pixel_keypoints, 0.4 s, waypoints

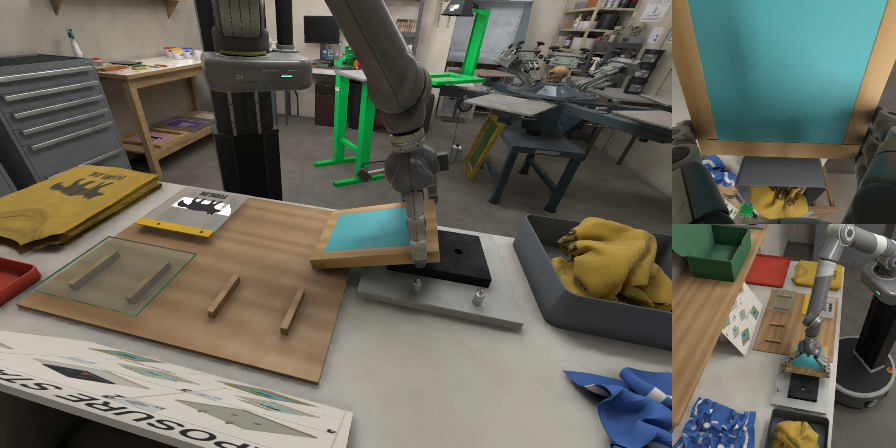R 176 6 625, 26 83 49, 23 -54 81, 152, tips 0 -115 160, 30 107 166, 0 108 166, -30 107 167. Base. Camera 435, 4 -83 -56

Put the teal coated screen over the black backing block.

R591427492600545491596475493t500521512i500489506m500491505r500485508 B500500500
